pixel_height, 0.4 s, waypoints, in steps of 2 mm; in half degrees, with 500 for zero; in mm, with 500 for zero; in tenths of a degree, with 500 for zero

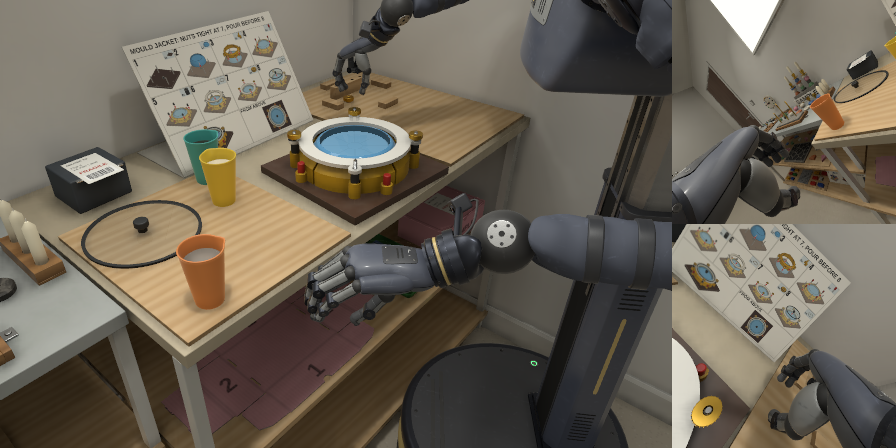R 38 475 1302, 0 100 -1, -83 1 56, 40, tips 15 19 124, 24 74 125, 6 74 125, -10 40 66, -21 39 59. L 0 479 514, -50 87 0, 87 50 -1, 44, tips 15 -18 124, 21 -76 125, 4 -77 125, -12 -77 121, -27 -78 109. Base. Camera 1396, 0 56 83, 100 1 0

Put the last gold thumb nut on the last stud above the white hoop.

R350080455501552500500t500500500i501501501m500500500r500500499l501500499 L337306458500500500501t500500500i500500500m500500500r500500500l500500500 B500500500
